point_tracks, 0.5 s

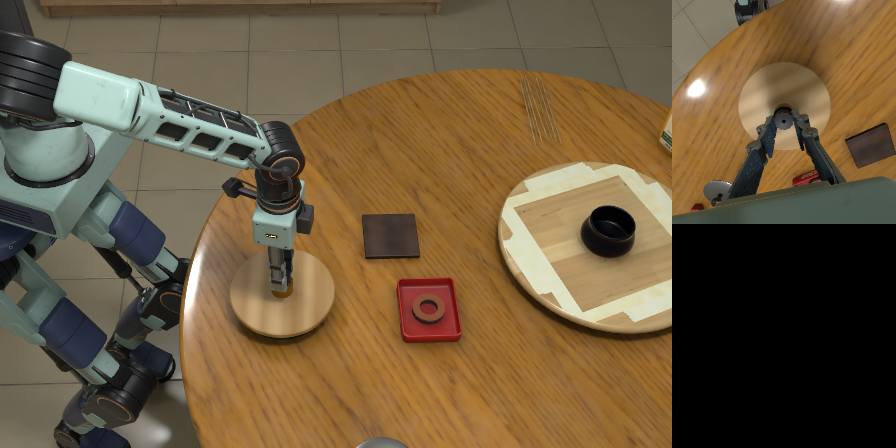R -89 79 1394, -2 64 77, 20 -75 63, 29. Base. Camera 1224, 2 -63 -77
0: (279.0, 224.6, 1.302)
1: (277.4, 282.6, 1.379)
2: (284.5, 259.5, 1.410)
base: (0.000, 0.000, 0.000)

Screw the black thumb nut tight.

0: (278.9, 225.0, 1.302)
1: (276.4, 274.4, 1.390)
2: (285.5, 267.8, 1.399)
